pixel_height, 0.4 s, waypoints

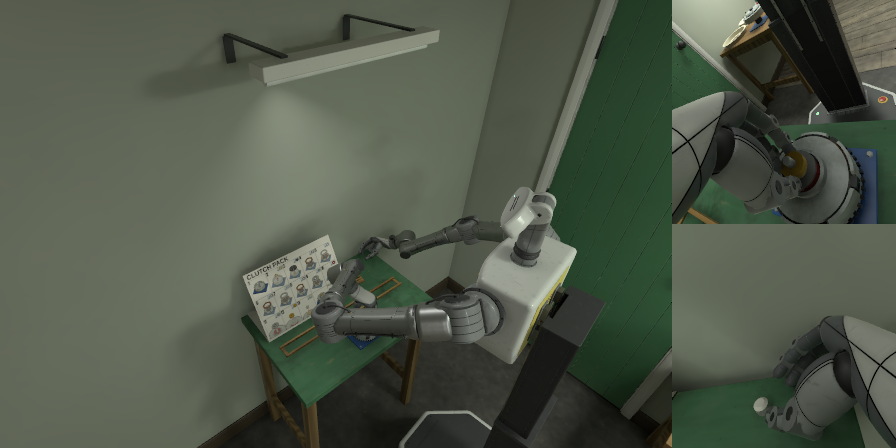R 131 1346 1511, -71 60 -36, -44 2 90, 32, tips 15 27 134, 26 75 135, 7 75 135, -11 44 71. L 109 1288 1064, 2 100 0, -97 2 25, 15, tips 16 -33 133, 26 -71 136, 5 -58 132, -11 -46 60. Camera 1377, -1 61 80, 100 1 0

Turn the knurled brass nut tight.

R363254033500500500500t500500500i500500500m500500500r500500500 L364318091499501500502t500501500i500499500m501499500r500500500
